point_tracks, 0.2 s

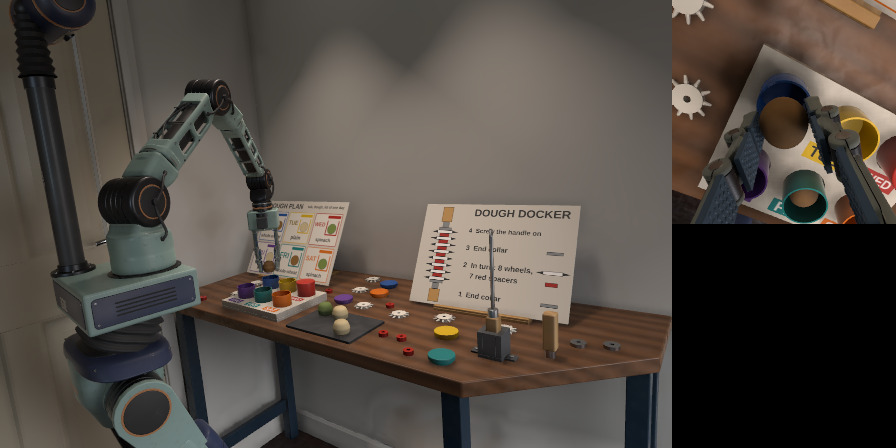R -221 133 1534, 9 98 17, 100 -9 1, 41. Base. Camera 472, -8 -98 -17
0: (263.7, 227.6, 1.513)
1: (258.6, 264.2, 1.534)
2: (277.0, 262.5, 1.535)
base: (0.000, 0.000, 0.000)

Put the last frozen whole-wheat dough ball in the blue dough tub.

0: (264.1, 231.6, 1.516)
1: (259.1, 268.0, 1.536)
2: (277.4, 266.3, 1.537)
